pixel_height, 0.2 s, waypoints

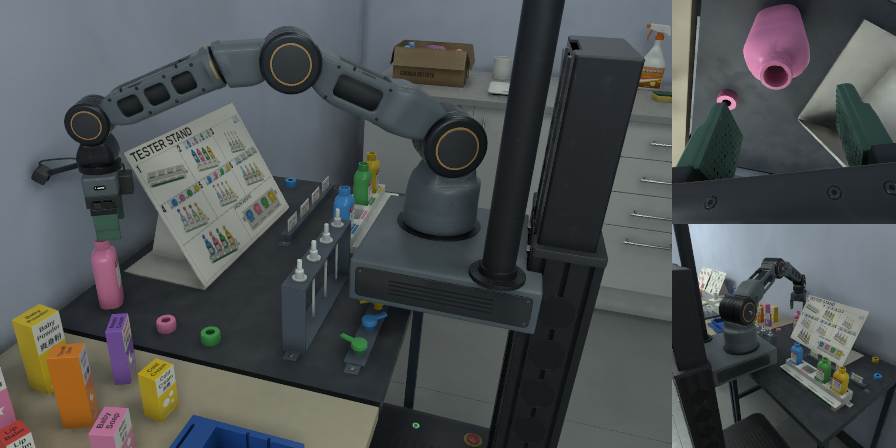R -393 445 906, 1 100 1, -26 0 96, 74. Base. Camera 609, 1 44 90, 100 -2 0

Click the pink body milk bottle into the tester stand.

R111228152500500500500 B500500500
